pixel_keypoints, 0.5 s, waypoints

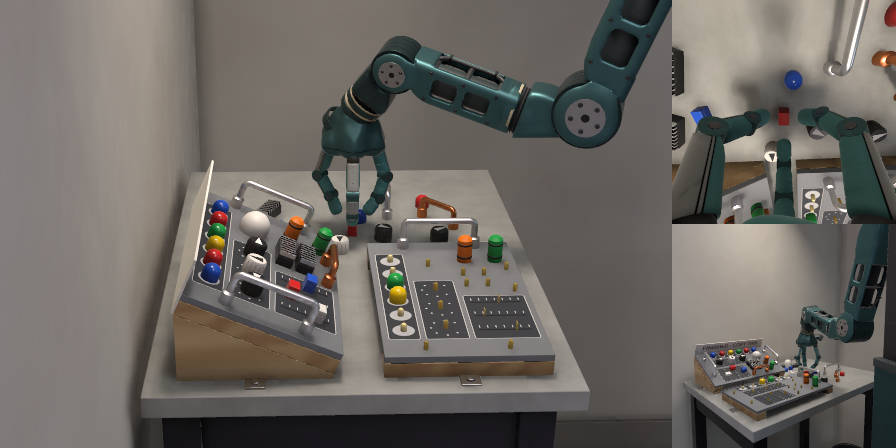R 25 -23 1674, -1 92 40, 86 21 -47, 38, tips 0 -27 153, 23 13 152, -23 14 152. Base. Camera 1546, 1 -92 -40

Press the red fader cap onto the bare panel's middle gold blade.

R516384505506493502525500508t500512500i490494500m509495500 B500500500
